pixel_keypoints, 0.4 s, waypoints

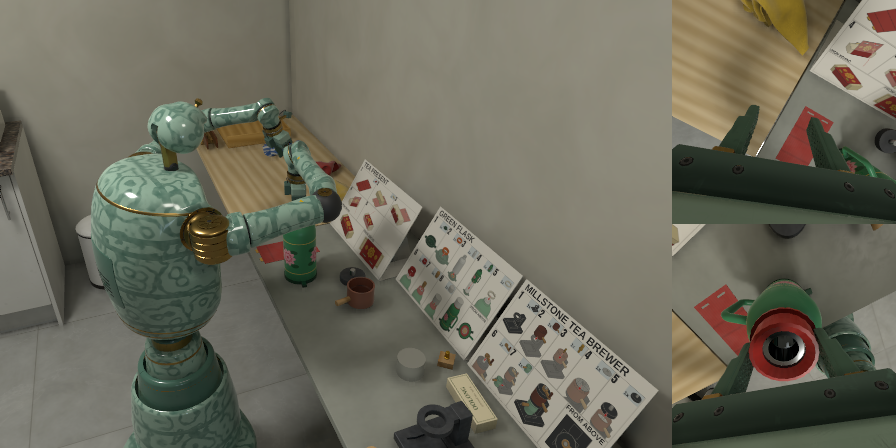R -122 -36 1801, -1 86 52, 9 51 -85, 69. L -187 -252 2038, 27 68 68, 64 40 -65, 58. Base. Camera 1908, 1 -86 -51

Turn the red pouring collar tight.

R461437502470479496455493508 L438361500 B500500500
